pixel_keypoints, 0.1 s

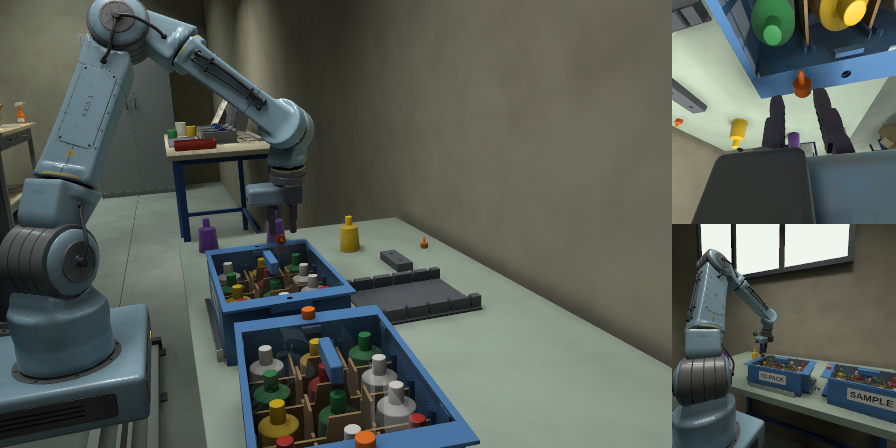R -89 4 1087, 0 93 37, -95 11 -28, 28. Base. Camera 401, -4 -97 -25

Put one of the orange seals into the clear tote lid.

R447410536465501503441505503 B500500500
